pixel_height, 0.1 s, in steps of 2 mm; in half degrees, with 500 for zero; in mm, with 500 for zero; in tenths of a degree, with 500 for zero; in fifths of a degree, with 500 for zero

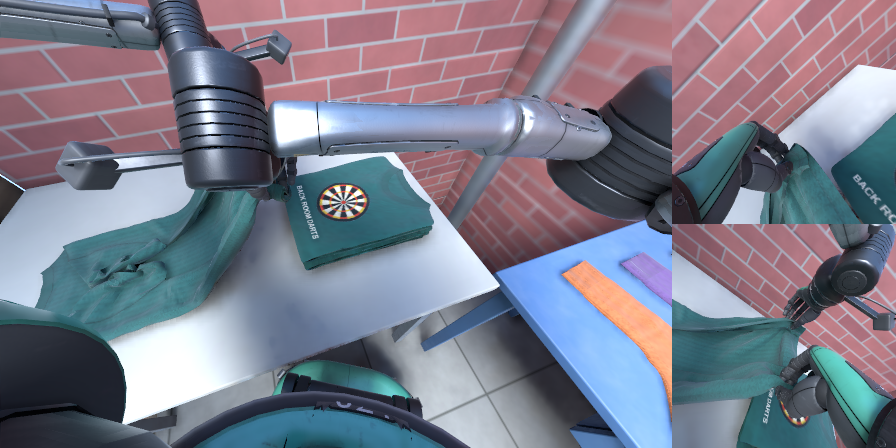R -117 250 252, -4 99 14, -24 -15 96, 0, tips 17 45 121, 20 60 126, 5 58 125, -13 52 122, -28 53 109. L -181 252 444, -2 100 10, 19 10 -98, 1, tips 18 -45 122, 21 -63 127, 5 -59 126, -13 -52 122, -28 -53 109. Base. Head 10 45. Camera 1272, -2 80 60, 100 2 0

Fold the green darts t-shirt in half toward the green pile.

R267180522501501500500t504533479i500472488m500488494r500499500l500500500 L253117521502502500499t504466478i498529488m500515492r500500499l500500500 B500500500
